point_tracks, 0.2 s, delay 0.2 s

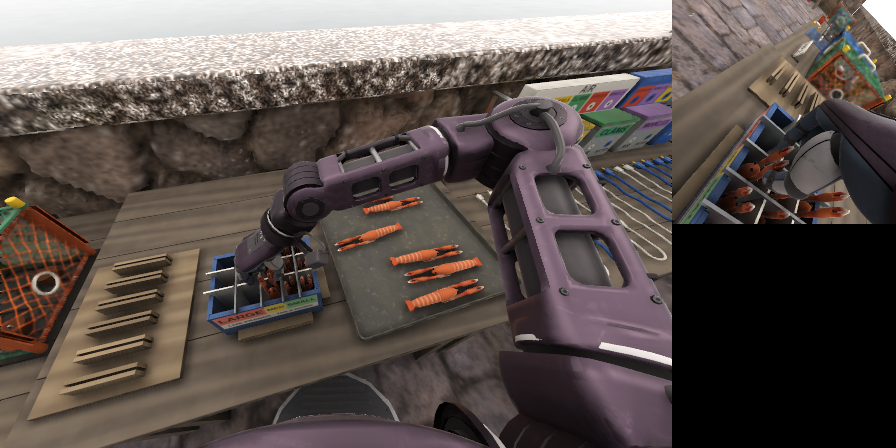R -128 100 408, 0 64 77, -97 20 -17, 13, tips 13 21 104, 13 57 105, 5 37 59, -8 34 53, -18 33 47. Base. Head -1 50. Camera 521, 0 -64 -77
0: (244.5, 238.9, 0.316)
1: (274.1, 275.6, 0.411)
2: (255.6, 280.0, 0.405)
3: (0.013, 0.021, 0.104)
4: (0.013, 0.057, 0.105)
5: (0.005, 0.037, 0.059)
6: (-0.008, 0.034, 0.053)
7: (-0.018, 0.033, 0.047)
base: (0.000, 0.000, 0.000)
head: (-0.026, 0.872)

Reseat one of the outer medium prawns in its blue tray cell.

0: (242.2, 233.6, 0.309)
1: (269.2, 273.0, 0.402)
2: (257.8, 275.7, 0.399)
3: (0.013, 0.026, 0.103)
4: (0.014, 0.052, 0.104)
5: (0.005, 0.037, 0.058)
6: (-0.008, 0.034, 0.052)
7: (-0.017, 0.033, 0.047)
